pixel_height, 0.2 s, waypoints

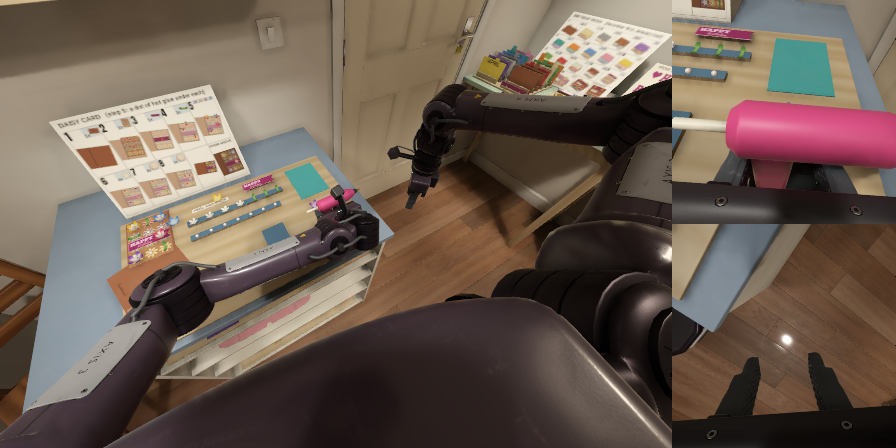R 231 524 458, 0 100 0, 33 0 94, 44. L -29 526 416, -43 55 72, 86 0 51, 47. Base. Head -23 55. Camera 600, 0 82 57, 100 0 0

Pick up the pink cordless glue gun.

R410198076499500500500 L325202106500499500499 B500500500
